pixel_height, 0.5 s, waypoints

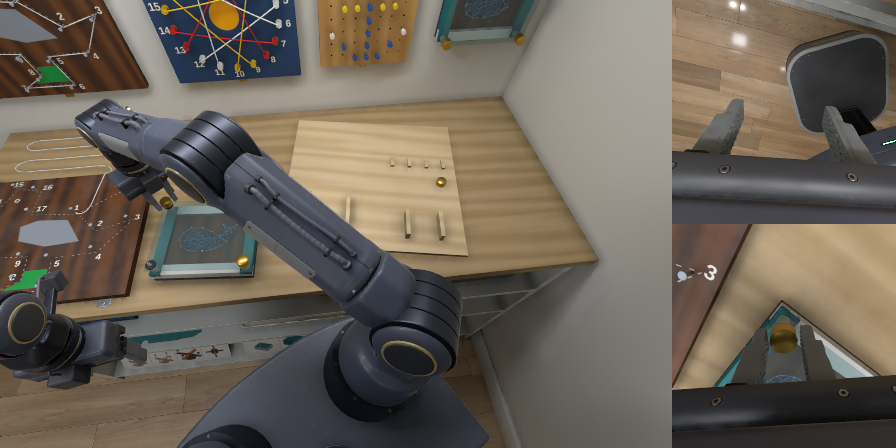R -396 616 445, 0 100 1, 71 -1 71, 29. L -360 569 88, 0 100 0, 96 0 27, 72. Base. Head -36 58. Camera 690, 0 85 53, 100 0 0

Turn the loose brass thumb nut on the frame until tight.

R163199075499375500500 L113361121500500500500 B500500500 E500500
